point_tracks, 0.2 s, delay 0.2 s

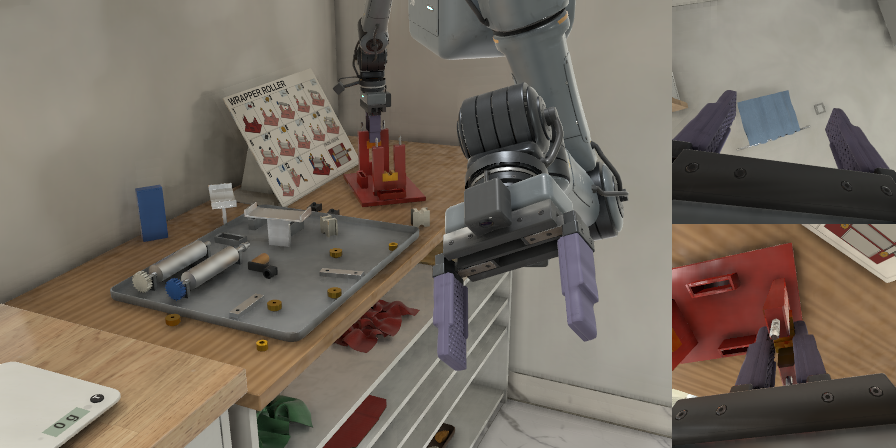R 99 -231 2100, 3 94 35, -18 -34 92, 23. L 132 82 591, -9 80 -59, 79 -30 -53, 94. Base. Camera 1499, -4 -93 -35
0: (371.6, 90.1, 2.059)
1: (374.2, 137.3, 2.080)
2: (370.6, 133.5, 2.120)
10: (506.6, 205.6, 0.662)
11: (586.1, 315.0, 0.561)
12: (446.2, 350.1, 0.621)
base: (0.000, 0.000, 0.000)

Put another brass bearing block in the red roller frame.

0: (371.9, 103.2, 2.070)
1: (373.5, 148.9, 2.103)
2: (371.9, 146.9, 2.121)
10: (506.7, 205.8, 0.662)
11: (586.2, 315.1, 0.561)
12: (446.3, 350.3, 0.621)
